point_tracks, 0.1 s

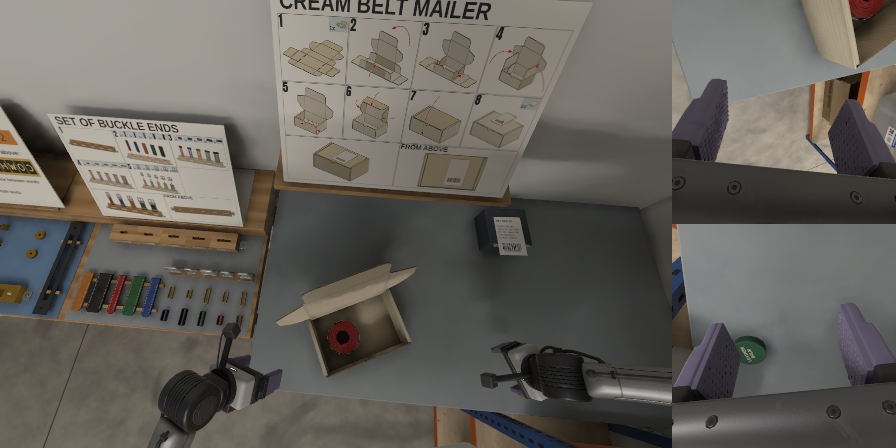R 407 334 702, 0 35 94, -34 -88 33, 78. L -166 322 655, 44 17 88, 87 13 -47, 80. Base. Head -8 69. Camera 886, 0 -36 -93
0: (542.6, 371.9, 0.590)
1: (520.9, 388.5, 0.686)
2: (498.4, 345.0, 0.718)
10: (214.8, 388.5, 0.549)
11: (276.6, 379.7, 0.632)
12: (241.9, 363.0, 0.678)
base: (0.000, 0.000, 0.000)
head: (-0.140, 1.200)

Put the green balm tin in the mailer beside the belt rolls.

0: (574.3, 378.1, 0.588)
1: (548.3, 393.9, 0.684)
2: (524.4, 350.1, 0.716)
